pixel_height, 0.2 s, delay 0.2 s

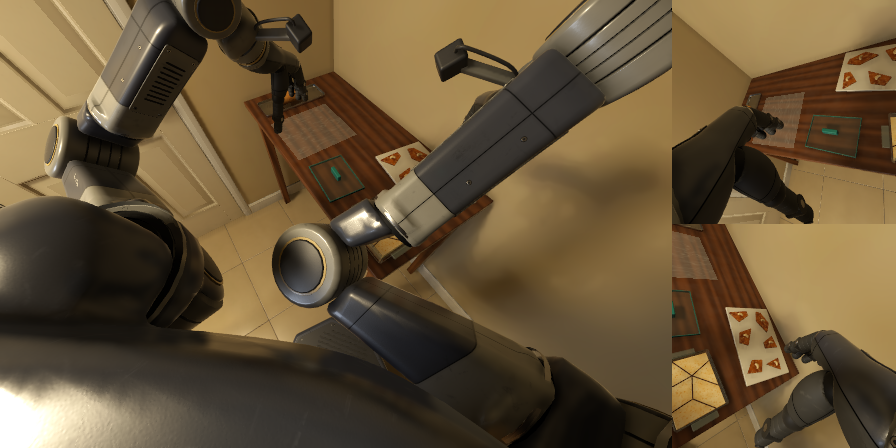R 226 282 307, 0 100 0, 34 0 94, 96, tips 15 -12 123, 21 106 124, 4 106 125, -13 107 122, -28 104 102. L -94 289 443, 0 100 0, -34 0 -94, 96, tips 15 12 123, 21 -106 124, 4 -106 125, -13 -107 122, -28 -104 102. Base. Head 20 60. Camera 799, 0 87 50, 100 0 0

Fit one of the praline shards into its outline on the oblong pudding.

R462153516 L290109510 B521608349 E500500
